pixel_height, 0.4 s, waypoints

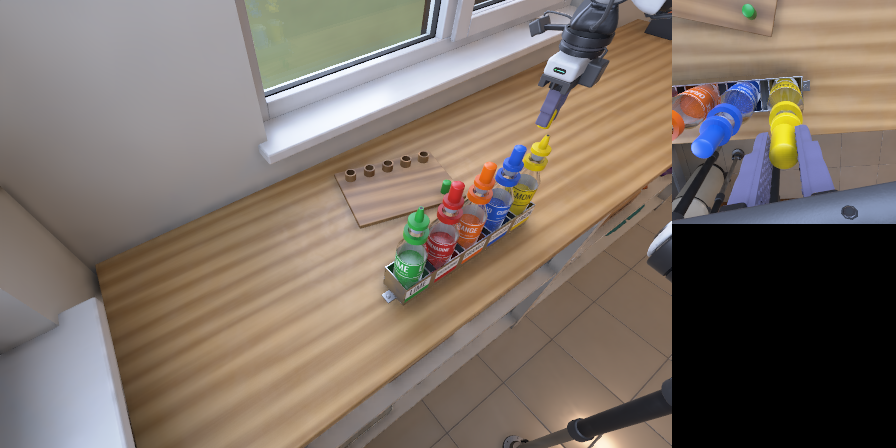R 383 375 574, 0 100 0, 74 0 68, 21. Base. Camera 661, -3 76 65, 100 4 0

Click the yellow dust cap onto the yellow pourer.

R550119282500500500479 B500500500
